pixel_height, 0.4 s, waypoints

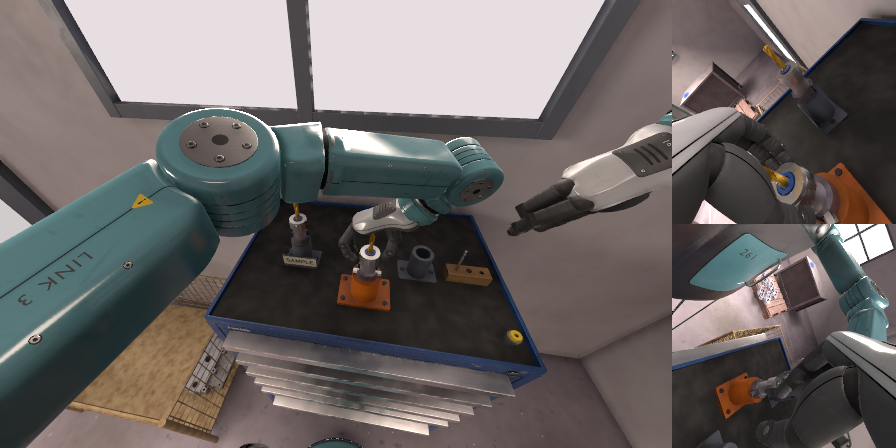R 265 204 226, -14 94 32, -97 -6 -24, 17, tips 15 25 125, 15 69 126, 7 43 74. L 67 339 296, 0 100 0, 99 0 -16, 45, tips 15 -17 124, 21 -77 125, 4 -77 125. Base. Camera 480, 0 66 75, 100 0 0

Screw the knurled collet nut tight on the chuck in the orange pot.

R530226276500500500501t500500500i500500500m500500500 L369252141501496500494t500495500i500504500m500504500 B500500500
